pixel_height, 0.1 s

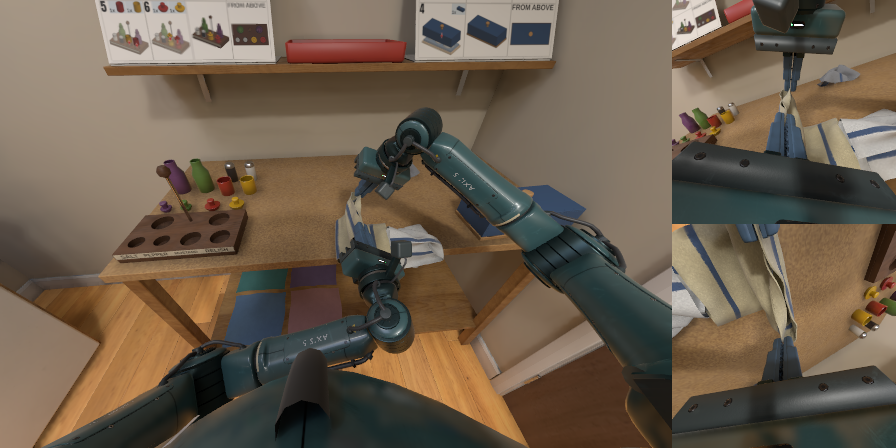R 62 307 471, -38 84 40, -92 -37 -9, 2. L 54 328 354, -12 0 99, 84 53 10, 2. Base. Head -6 41. Camera 476, 0 66 75, 100 0 0

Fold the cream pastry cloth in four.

R353188177501500493500 L353226156502500484498 B500500500 E501500
